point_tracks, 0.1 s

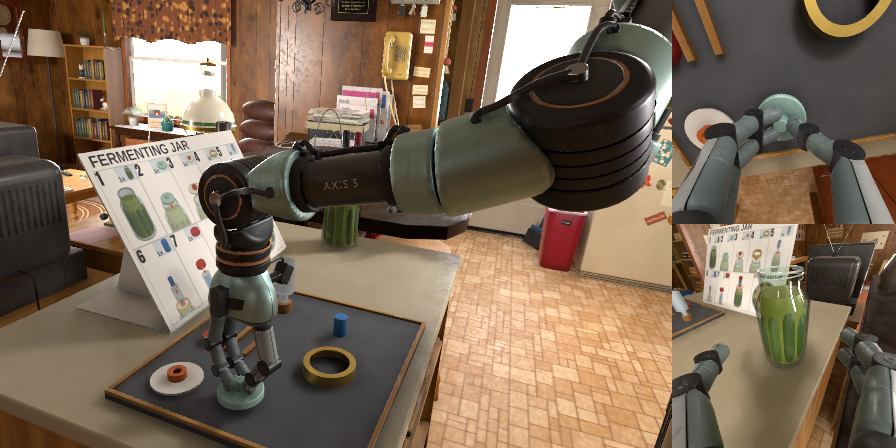R 120 -55 1134, -96 24 -14, -21 -31 93, 115, tips 0 -67 146, 12 65 147, -12 65 147. L -113 187 559, -7 95 31, 81 23 -54, 4, tips 0 11 145, 12 -10 146, -12 -11 146. Base. Camera 399, 6 -95 -31
0: (428.9, 189.6, 1.151)
1: (392.7, 208.3, 1.071)
2: (375.5, 193.7, 1.196)
3: (0.000, -0.067, 0.146)
4: (0.012, 0.065, 0.147)
5: (-0.012, 0.065, 0.147)
10: (242.3, 287.5, 0.522)
11: (248.8, 380.9, 0.552)
12: (235.2, 372.8, 0.565)
13: (0.000, 0.011, 0.145)
14: (0.012, -0.010, 0.146)
15: (-0.012, -0.011, 0.146)
base: (0.000, 0.000, 0.000)

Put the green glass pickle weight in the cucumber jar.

0: (429.2, 189.5, 1.151)
1: (392.9, 208.2, 1.072)
2: (375.8, 193.6, 1.196)
5: (-0.012, 0.066, 0.147)
10: (244.1, 261.2, 0.529)
11: (250.6, 354.4, 0.561)
12: (239.4, 348.2, 0.572)
13: (0.000, -0.004, 0.138)
14: (0.012, 0.001, 0.141)
15: (-0.012, 0.001, 0.141)
